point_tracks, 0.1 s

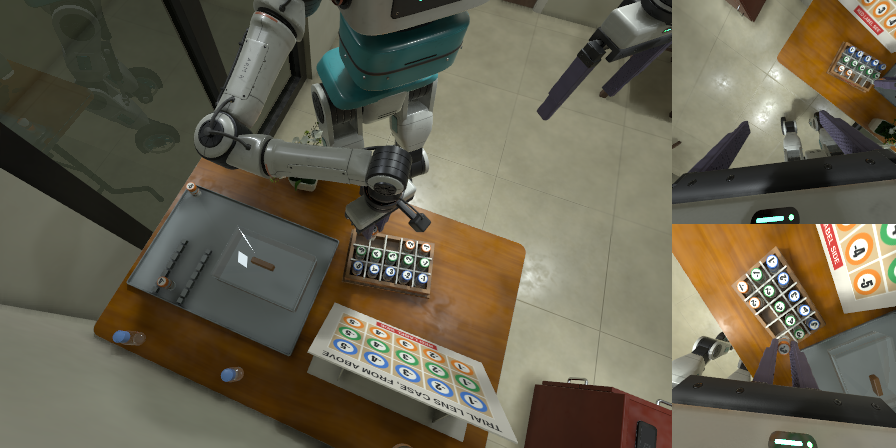R 82 12 774, 0 37 93, -83 52 -21, 22. L 421 -217 598, -1 37 93, -93 35 -14, 128. Base. Camera 852, 1 -37 -93
0: (378.0, 206.4, 0.662)
1: (379.2, 223.5, 0.778)
2: (364.2, 233.4, 0.770)
10: (635.6, 36.9, 0.486)
11: (543.1, 110.3, 0.587)
12: (613.9, 84.9, 0.609)
base: (0.000, 0.000, 0.000)

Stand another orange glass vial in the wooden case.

0: (401.8, 208.9, 0.664)
1: (397.6, 227.3, 0.779)
2: (387.2, 234.3, 0.772)
10: (635.7, 36.9, 0.486)
11: (543.1, 110.2, 0.587)
12: (613.8, 84.9, 0.609)
